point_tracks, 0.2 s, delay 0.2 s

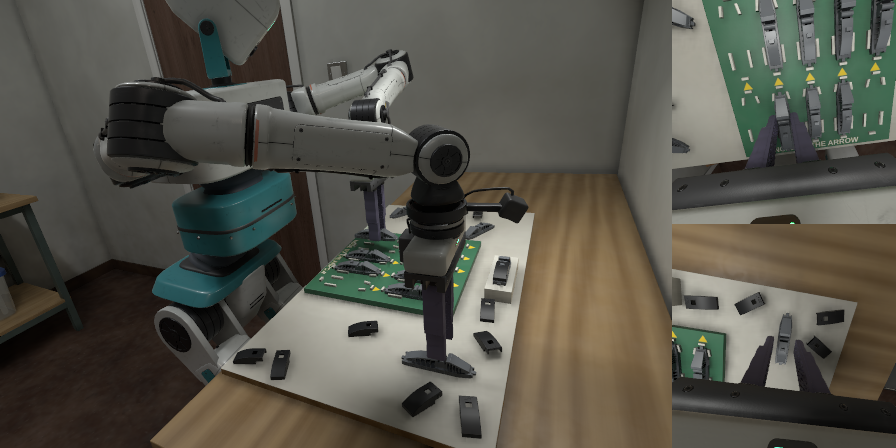R 143 159 540, 12 92 37, -44 39 -81, 34. L 94 19 886, 12 92 37, -47 38 -80, 22. Base. Camera 426, -12 -92 -37
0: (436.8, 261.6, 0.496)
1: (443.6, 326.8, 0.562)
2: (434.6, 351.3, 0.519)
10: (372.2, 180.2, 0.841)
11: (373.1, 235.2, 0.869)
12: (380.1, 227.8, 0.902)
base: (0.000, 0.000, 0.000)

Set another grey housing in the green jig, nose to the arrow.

0: (437.5, 280.9, 0.505)
1: (443.9, 342.7, 0.572)
2: (435.2, 368.0, 0.529)
10: (373.4, 189.8, 0.850)
11: (376.0, 241.9, 0.886)
12: (379.4, 238.2, 0.902)
